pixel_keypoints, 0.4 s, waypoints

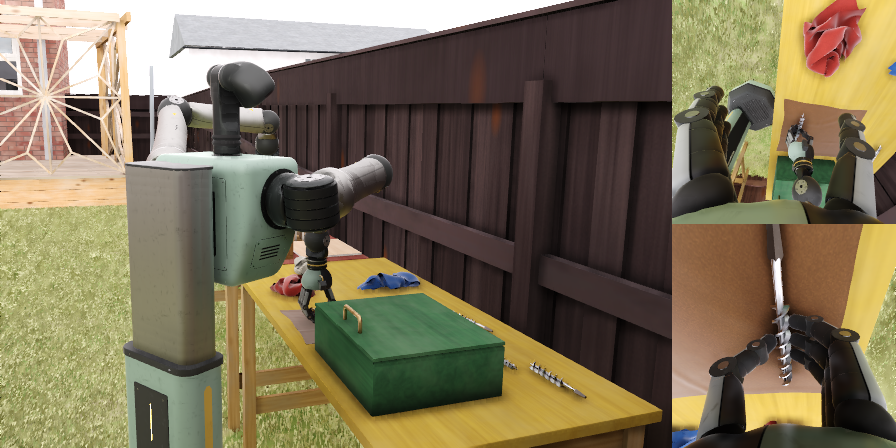R -58 275 1899, -1 98 18, -95 5 -30, 14, tips 0 -18 144, 23 14 146, 0 14 146, -23 13 146. L -224 -28 2050, -2 99 17, 92 -5 38, 126, tips 0 76 145, 23 -74 147, 0 -74 147, -23 -74 147. Base. Camera 634, 1 -98 -18

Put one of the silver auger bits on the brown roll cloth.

R480579500483635499477637501t500513495i500492497m500492497r500491497 L431431500 B500500500
